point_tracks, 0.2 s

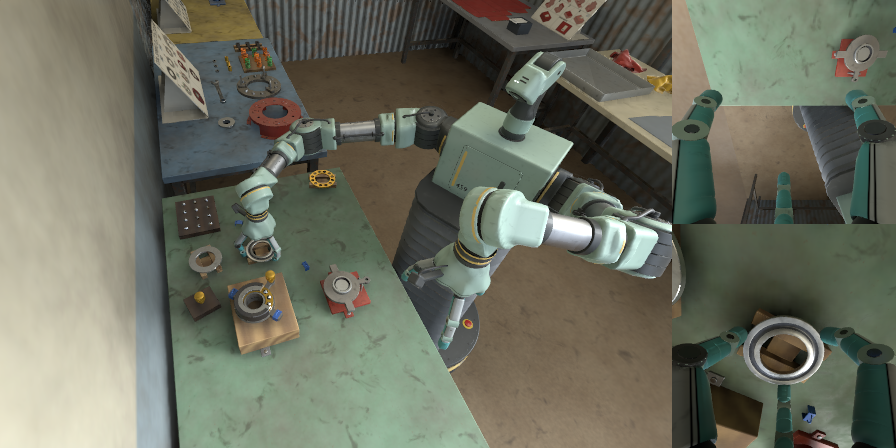R -226 73 1111, -7 65 76, 92 -25 31, 91, tips 0 -54 147, 46 27 146, -46 26 147. L 202 144 686, -7 65 75, -76 -53 38, 142, tips 0 82 147, 71 -41 147, -71 -41 147. Base. Camera 928, 7 -65 -75
0: (257.3, 221.1, 1.020)
1: (242.5, 252.1, 1.093)
2: (278.3, 242.0, 1.128)
3: (0.000, -0.054, 0.147)
4: (0.046, 0.027, 0.146)
5: (-0.046, 0.026, 0.147)
10: (464.1, 263.5, 0.596)
11: (406.5, 274.8, 0.717)
12: (481.9, 327.4, 0.655)
13: (0.000, 0.082, 0.147)
14: (0.071, -0.041, 0.147)
15: (-0.071, -0.041, 0.147)
base: (0.000, 0.000, 0.000)

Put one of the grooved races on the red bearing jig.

0: (257.4, 221.0, 1.020)
1: (245.7, 251.1, 1.096)
2: (275.5, 242.7, 1.124)
3: (0.000, -0.024, 0.141)
4: (0.007, 0.004, 0.134)
5: (-0.007, 0.004, 0.134)
10: (464.3, 263.4, 0.596)
11: (406.6, 274.6, 0.717)
12: (481.9, 327.3, 0.655)
